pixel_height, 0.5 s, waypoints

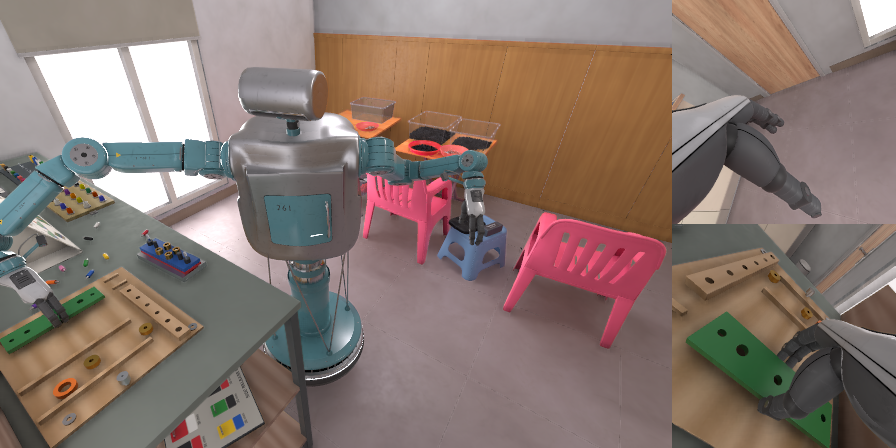R -716 643 566, 0 100 0, 81 0 -58, 52, tips 15 12 125, 24 79 125, 6 79 125. L 419 627 885, 0 100 0, -3 0 100, 96, tips 15 12 123, 21 -106 124, 4 -106 125. Base. Camera 676, -1 56 83, 100 1 0

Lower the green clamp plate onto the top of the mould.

R037290114500500500485t502530494i499484497m499485496 L467230050 B500500500
